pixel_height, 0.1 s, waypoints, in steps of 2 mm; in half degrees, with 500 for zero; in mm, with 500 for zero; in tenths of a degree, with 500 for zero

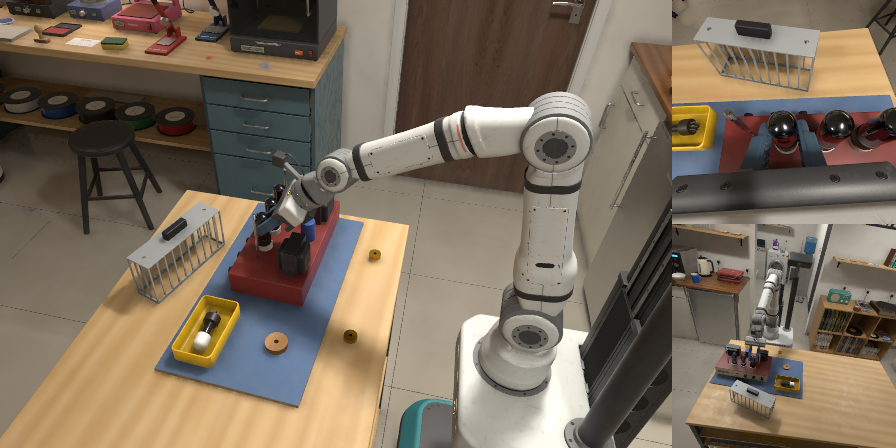R -134 704 826, -68 72 15, 21 0 98, 28. Base. Camera 1698, 1 65 76, 100 -2 0

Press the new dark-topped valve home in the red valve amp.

R264224496500500498510 B501500500
